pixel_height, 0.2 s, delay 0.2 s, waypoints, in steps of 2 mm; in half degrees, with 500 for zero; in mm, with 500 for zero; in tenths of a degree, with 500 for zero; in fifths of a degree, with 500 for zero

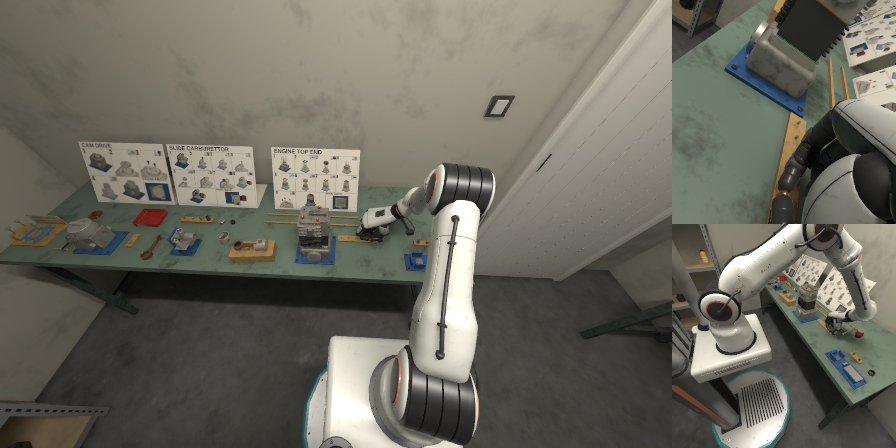R 152 828 610, -6 100 0, -98 -6 17, 0, tips 24 53 154, 26 79 156, 9 61 96, -14 57 85, -30 57 77. Base. Head 3 49. Camera 1634, 0 76 65, 100 0 0

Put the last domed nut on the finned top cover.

R368238405501499500500t501503498i501497498m500502496r499503496l500502497 B500500500
